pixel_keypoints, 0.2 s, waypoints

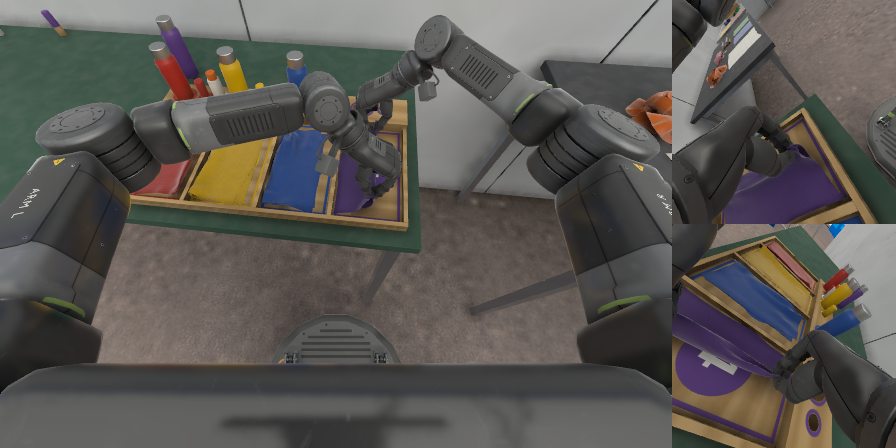R 83 -236 637, -1 46 89, -99 -11 5, 0, tips 15 31 123, 23 47 125, 6 45 124, -10 42 56, -22 42 51. L 83 -69 545, 0 47 88, -99 -11 6, 0, tips 16 -35 123, 21 -49 125, 6 -44 124, -10 -43 56, -22 -42 51. Base. Head 0 57. Camera 1314, 0 -47 -88

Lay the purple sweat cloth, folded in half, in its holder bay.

R544295511540362509532361509t503529488i496486493m498488492r500500500l501499501 L553396514538454511547455511t503474489i498515493m497511493r500500500l500500500 B500500500
